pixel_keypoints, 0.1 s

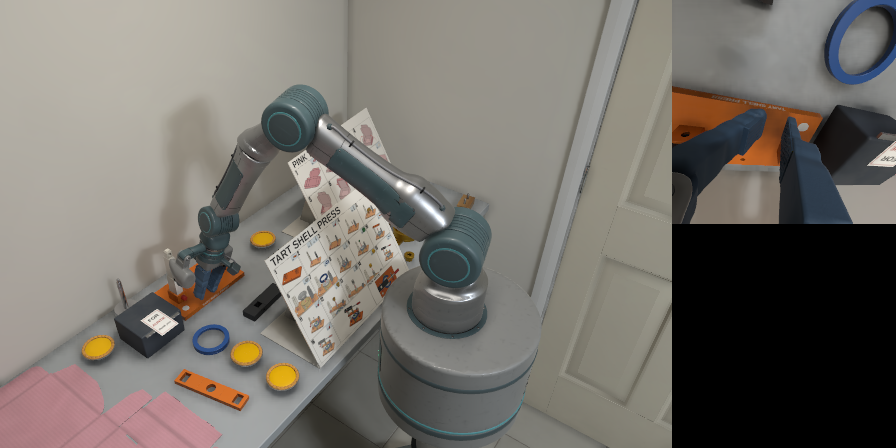R -355 179 1539, -30 77 57, -59 31 -74, 24. Base. Camera 1119, 0 -80 -60

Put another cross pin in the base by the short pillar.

R389524510387575504373582505 B500500500
